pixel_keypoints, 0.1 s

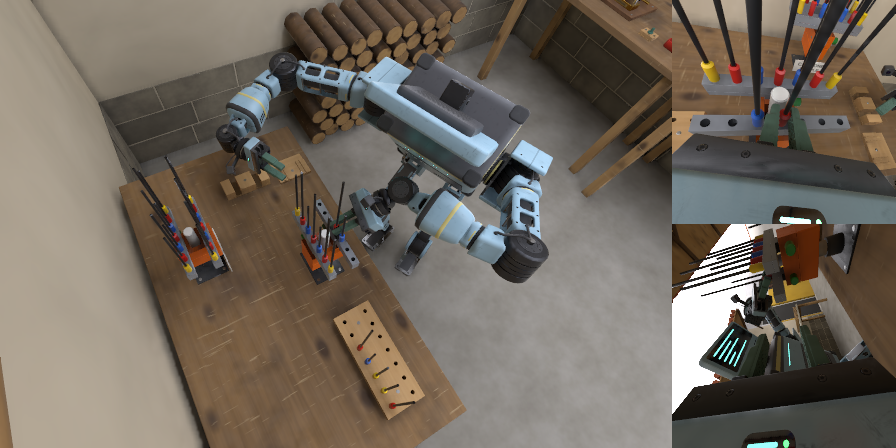R -169 -160 1133, 82 53 -22, -6 46 88, 44. L 0 10 1015, -83 45 34, -29 -86 42, 14. Base. Camera 1876, 7 -46 -88

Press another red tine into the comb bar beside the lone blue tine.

R414392500 L536477510497502508500512514 B500500500
